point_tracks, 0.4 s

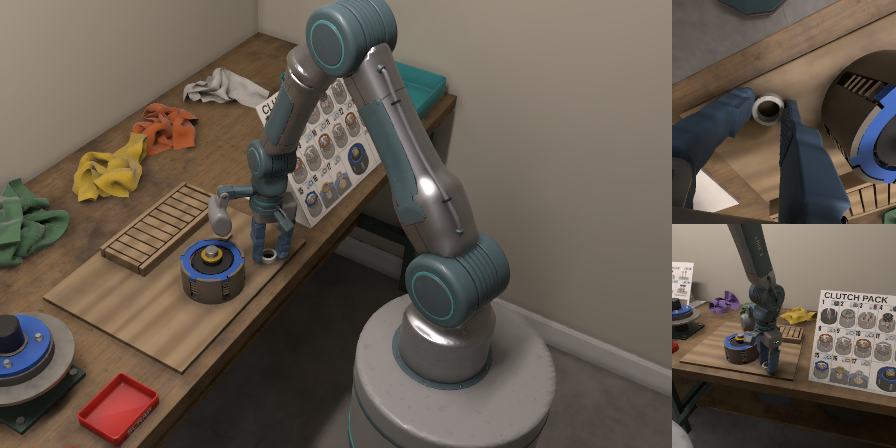R -159 66 1571, -15 78 61, -93 10 -35, 34. Base. Camera 1108, 5 -76 -65
0: (264.8, 209.3, 1.498)
1: (272.1, 252.6, 1.581)
2: (247.2, 255.7, 1.562)
base: (0.000, 0.000, 0.000)

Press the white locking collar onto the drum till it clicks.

0: (259.0, 184.5, 1.447)
1: (264.7, 230.8, 1.529)
2: (243.3, 233.2, 1.513)
